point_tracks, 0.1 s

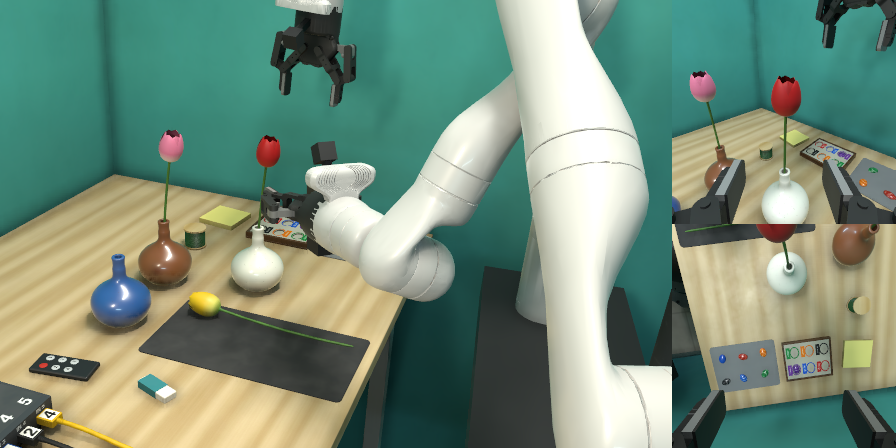R -44 -220 1209, -13 91 39, -90 -27 34, 85. L -61 -42 1037, -45 -28 85, 89 -11 43, 60. Camera 617, 6 -91 -41
0: (317.2, 19.4, 1.162)
1: (337.1, 98.9, 1.191)
2: (281.7, 85.8, 1.227)
10: (329.2, 216.1, 0.935)
11: (317.7, 191.1, 1.054)
12: (266.7, 196.5, 1.020)

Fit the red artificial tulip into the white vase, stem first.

done
